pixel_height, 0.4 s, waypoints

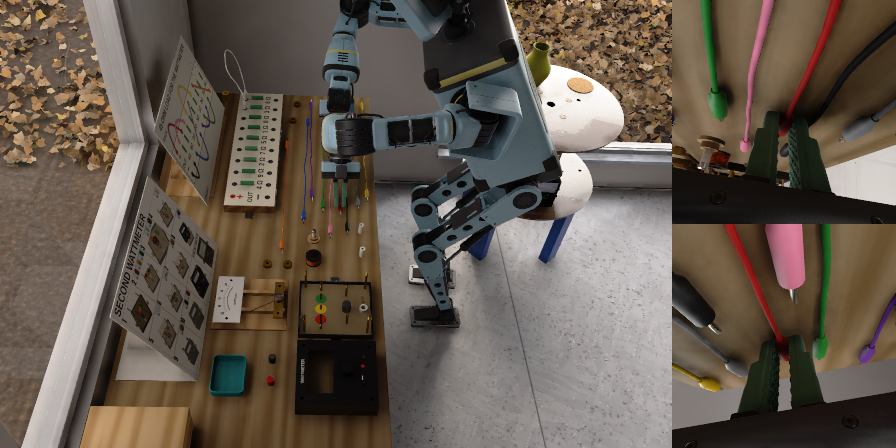R 58 1405 1772, -3 79 62, -100 -1 -4, 10. L 75 1405 1362, 2 77 -63, 100 0 4, 10. Base. Camera 1420, 3 74 67, 100 -4 0

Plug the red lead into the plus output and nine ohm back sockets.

R333105056500500500490 L339193055500500500490 B500500500
